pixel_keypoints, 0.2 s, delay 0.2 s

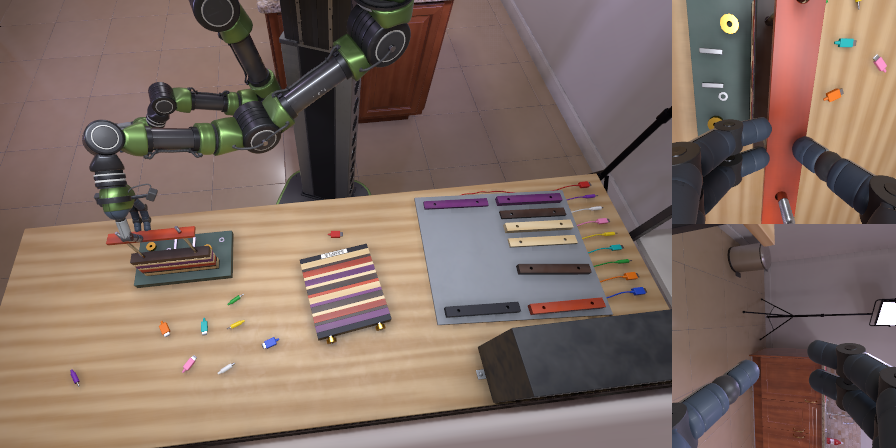R -717 -261 1227, -90 44 6, -24 -37 -90, 34, tips 0 -26 146, 12 25 146, -12 25 146. L -478 21 910, 3 66 75, 10 74 -66, 15, tips 0 15 143, 12 -17 146, -12 -17 146. Base. Camera 1923, 0 -47 -88

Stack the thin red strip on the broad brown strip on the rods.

R314355500288386496277374504t500500499i500499500m500499500 L297485570317535572318526560t500472482i500520492m500519493 B500500500
